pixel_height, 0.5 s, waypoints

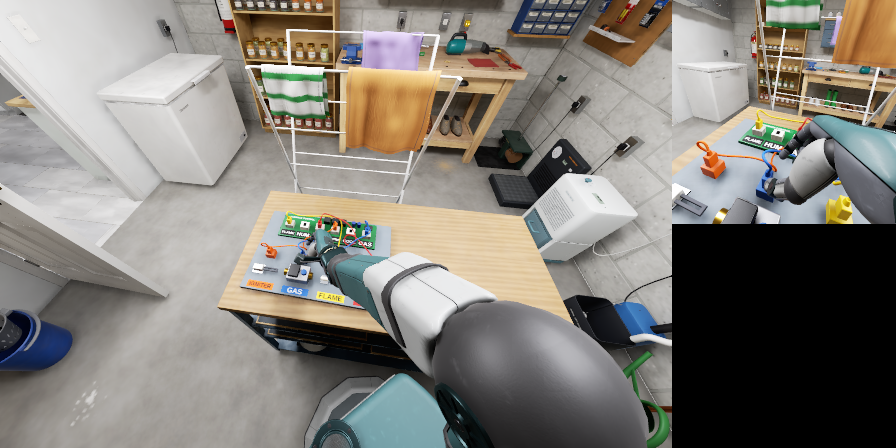R -90 596 366, -58 80 17, 21 -5 98, 20, tips 15 22 124, 15 71 125, 7 43 74. Base. Head 58 52. Camera 684, 0 79 62, 100 0 0

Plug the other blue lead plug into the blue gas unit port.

R307239143500501500499t500500500i500501500m500500500 B500500500 E499500
